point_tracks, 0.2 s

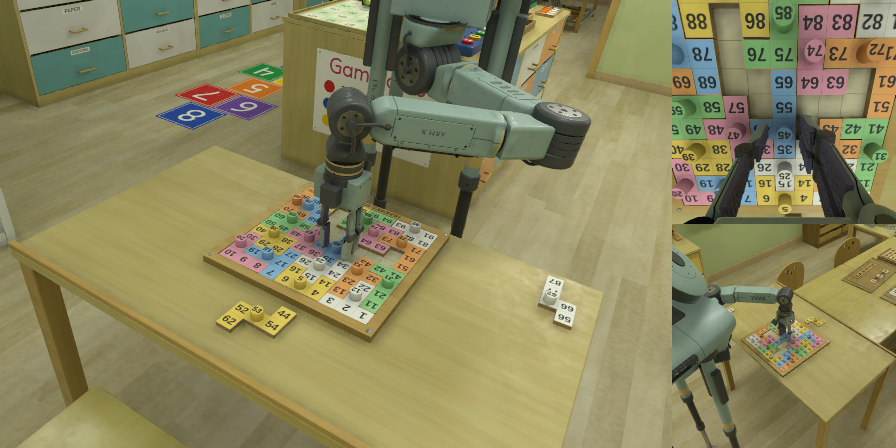R 2 32 965, -8 82 57, 85 35 -39, 40. Base. Camera 603, 8 -82 -56
0: (341.5, 183.6, 0.897)
1: (322.1, 234.9, 0.977)
2: (350.3, 246.9, 0.953)
base: (0.000, 0.000, 0.000)

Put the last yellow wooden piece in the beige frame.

0: (341.8, 180.5, 0.894)
1: (322.3, 232.2, 0.974)
2: (350.6, 244.2, 0.950)
